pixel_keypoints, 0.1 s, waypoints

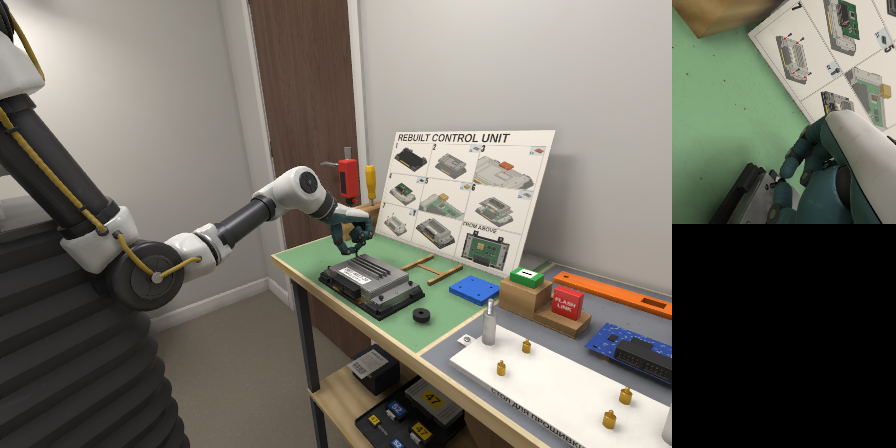R 51 67 763, 33 92 21, 69 -39 61, 0, tips 17 35 106, 19 55 107, 6 43 68, -10 41 61, -22 40 55. Base. Camera 356, -9 -94 -32

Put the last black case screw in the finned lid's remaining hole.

R504472502t500502499i500499499m500500500r500500500l500500500 B500501500
